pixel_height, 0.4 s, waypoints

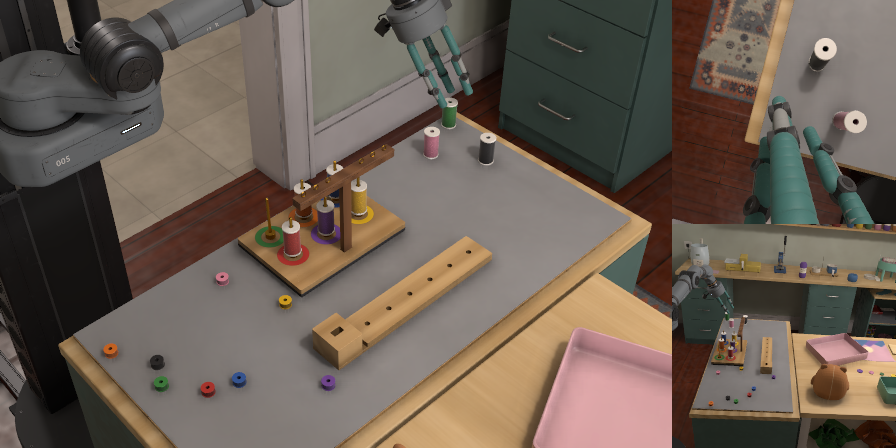R 202 1037 1520, 43 89 -17, 11 -24 -96, 46. Camera 1136, -1 67 74, 100 2 0

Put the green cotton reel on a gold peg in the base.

R456088097500495499500
